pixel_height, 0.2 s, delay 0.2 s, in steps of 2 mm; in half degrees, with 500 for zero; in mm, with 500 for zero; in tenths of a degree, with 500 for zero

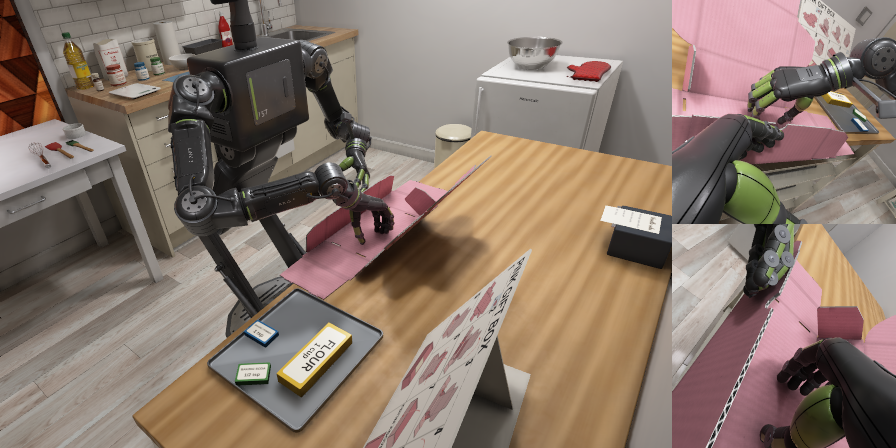R 42 660 948, 12 99 -11, 71 -1 70, 47, tips 15 16 125, 21 78 126, 4 78 125, -13 78 121, -28 80 109. L -34 602 1101, -67 41 -62, -69 -4 72, 96, tips 15 12 123, 22 -106 124, 5 -106 125, -12 -107 122, -27 -101 104. Base. Camera 1519, -4 55 83, 100 7 0

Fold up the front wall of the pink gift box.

R369238420501500501485t502507500i501504501m500499500r500500500l500500500 L351191456530503480500t500500500i501500500m501497499l499497498 B500500500
